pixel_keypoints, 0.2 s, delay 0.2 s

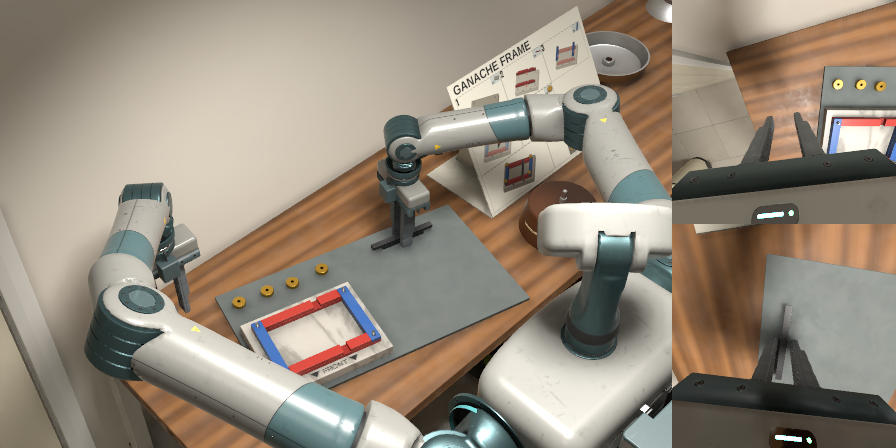R 136 23 1931, 4 70 71, 45 62 -64, 24. L -290 154 1663, 4 71 71, 81 -44 40, 38. Base. Camera 1413, -3 -70 -71

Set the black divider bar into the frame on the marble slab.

R565452501562511497567520505 L325560500 B500500500
